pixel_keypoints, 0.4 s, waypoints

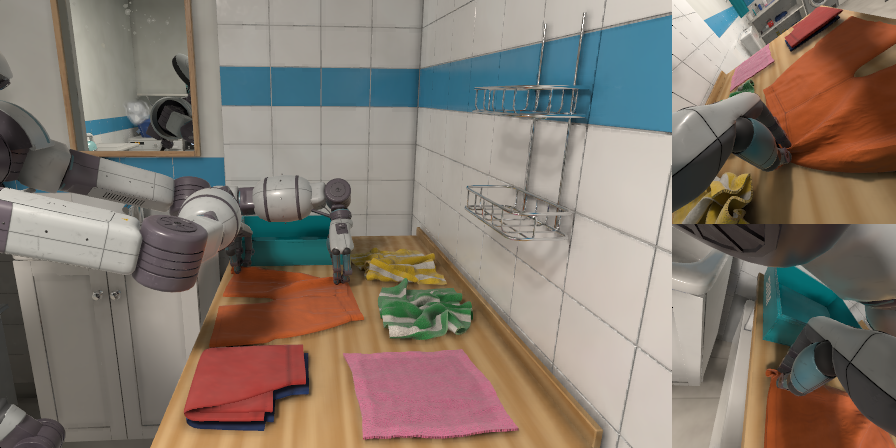R -298 127 1453, 1 96 27, 33 -26 91, 0, tips 18 44 154, 26 63 154, 6 62 154. L 6 157 1395, -1 96 28, -20 -27 94, 0, tips 19 -46 153, 28 -66 155, 5 -65 154. Base. Camera 543, 1 -96 -26

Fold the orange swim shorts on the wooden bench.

R399484483400542482404540482t506531489i503481492m501493496 L502510490500566491502569491t505472489i501518492m501507496 B500500500
